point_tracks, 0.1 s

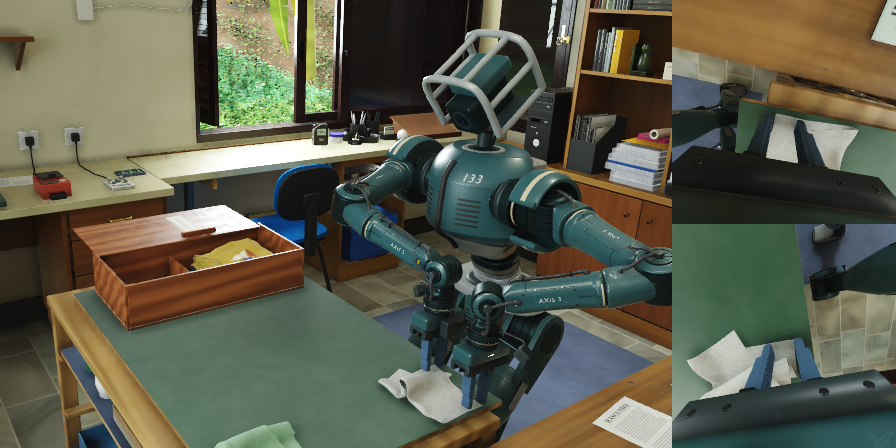R 207 297 1438, -7 96 29, 81 -11 57, 29. L 272 342 1313, -6 95 30, -82 13 -57, 31. Base. Camera 764, 3 -95 -32
0: (437.7, 310.0, 1.403)
1: (423.1, 364.1, 1.424)
2: (439.8, 358.8, 1.452)
10: (481.3, 342.6, 1.277)
11: (464.4, 401.2, 1.298)
12: (482.5, 394.1, 1.327)
base: (0.000, 0.000, 0.000)

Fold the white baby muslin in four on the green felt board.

0: (437.7, 310.7, 1.403)
1: (423.1, 364.7, 1.424)
2: (439.8, 359.4, 1.452)
10: (481.4, 343.3, 1.276)
11: (464.6, 402.0, 1.297)
12: (482.6, 394.7, 1.326)
